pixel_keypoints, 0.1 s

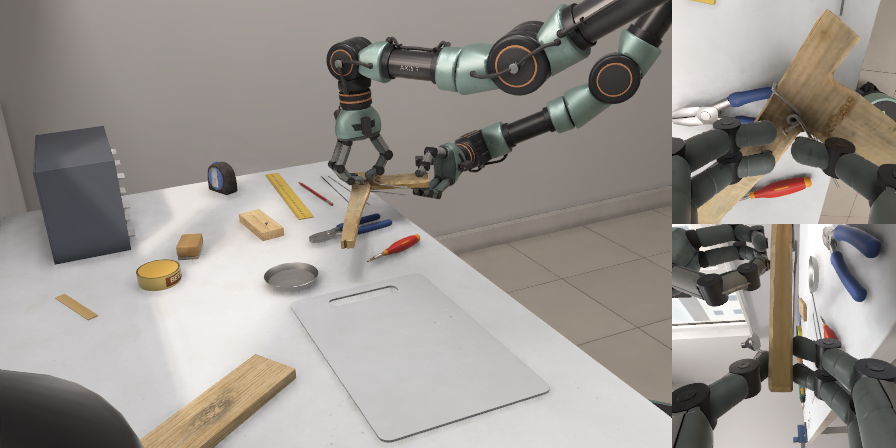R 167 -87 1366, -59 34 -73, 6 92 38, 9, tips 0 -14 145, 12 12 146, -12 11 146. L 53 -82 1340, 11 91 39, 90 -25 35, 9, tips 0 14 130, 12 -13 130, -12 -13 130. Camera 1302, -6 -92 -39

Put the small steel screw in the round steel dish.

R612408500583425501584439499t500525486i500482492m500483493 L521346500532434499522438501t500500500i500501500m500500501
